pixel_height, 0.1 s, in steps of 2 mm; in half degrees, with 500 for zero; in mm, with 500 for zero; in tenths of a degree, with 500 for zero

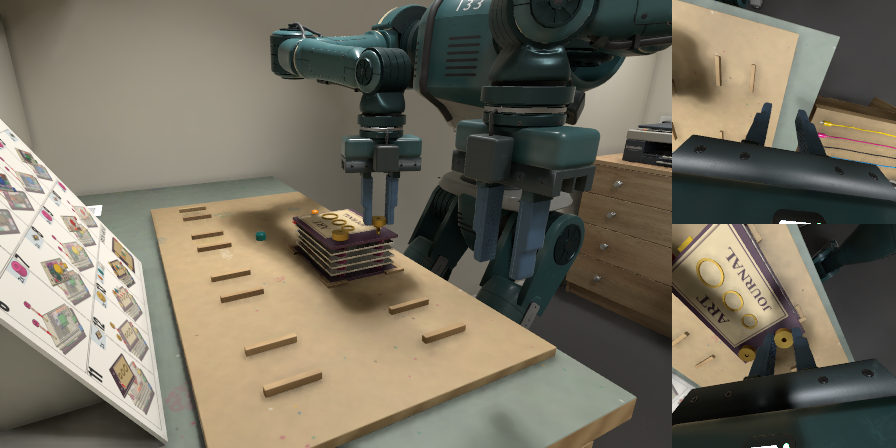R 64 195 606, 0 100 0, 99 0 13, 23. L 156 154 356, 0 100 0, 44 1 -90, 34. Base. Camera 1097, 0 32 95, 100 1 0

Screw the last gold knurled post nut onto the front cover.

R377217449500500500491 L502255471500500500500 B500500500
